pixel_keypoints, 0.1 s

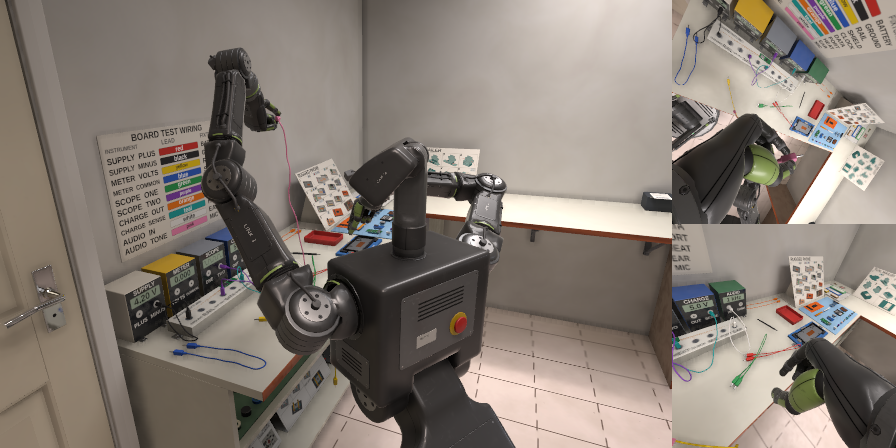R 46 15 1319, -38 88 28, -6 -33 94, 10, tips 15 29 124, 15 65 126, 6 44 74, -10 41 66, -21 40 59. L -165 -287 1147, 58 -7 81, 36 -87 -34, 2, tips 16 -34 124, 16 -57 125, 7 -45 63, -10 -43 57, -22 -41 52. Base. Camera 665, -2 -95 -32

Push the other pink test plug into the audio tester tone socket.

R529454500514509497513502503t500500500i500501500m500500500l499500499 L405332500440337501437345499t501494498i501507498m500500500r500499500l500500500 B500500500
